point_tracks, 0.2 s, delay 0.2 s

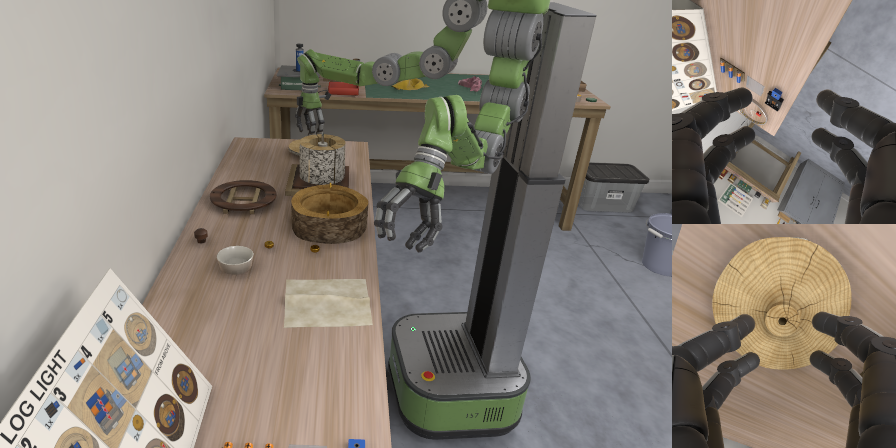R -101 -357 2084, -3 88 48, 58 41 -71, 45, tips 18 -30 146, 18 30 147, -18 31 147, -18 -30 146. L 127 27 1057, -34 94 -5, 84 33 43, 51, tips 18 33 147, 18 -33 147, -18 -33 147, -18 33 147. Base. Camera 779, 3 -88 -48
0: (308.8, 98.0, 2.026)
1: (304.0, 126.7, 2.107)
2: (313.2, 131.6, 2.061)
3: (0.018, -0.030, 0.146)
4: (0.018, 0.030, 0.147)
5: (-0.018, 0.031, 0.147)
6: (-0.018, -0.030, 0.146)
10: (421.7, 178.9, 1.063)
11: (415.0, 242.8, 1.072)
12: (386.1, 231.0, 1.042)
13: (0.018, 0.033, 0.147)
14: (0.018, -0.033, 0.147)
15: (-0.018, -0.033, 0.147)
16: (-0.018, 0.033, 0.147)
base: (0.000, 0.000, 0.000)

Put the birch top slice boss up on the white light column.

0: (308.4, 104.0, 2.037)
1: (304.3, 132.6, 2.115)
2: (312.1, 136.9, 2.076)
3: (0.018, -0.026, 0.145)
4: (0.018, 0.024, 0.145)
5: (-0.018, 0.024, 0.145)
6: (-0.018, -0.024, 0.145)
10: (421.7, 178.9, 1.063)
11: (415.1, 242.8, 1.072)
12: (386.0, 231.0, 1.042)
